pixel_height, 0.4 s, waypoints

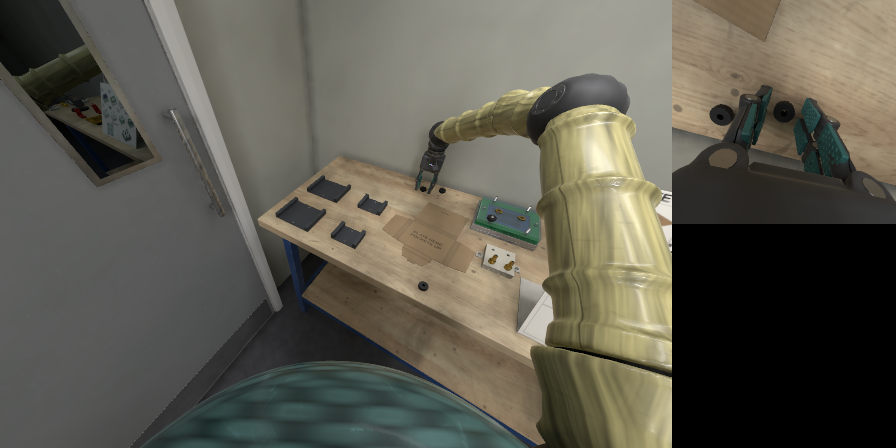R 390 568 825, 0 100 0, -87 0 49, 41. Base. Camera 596, 0 70 72, 100 0 0

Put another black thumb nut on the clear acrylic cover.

R423185027501500500500 B500500500
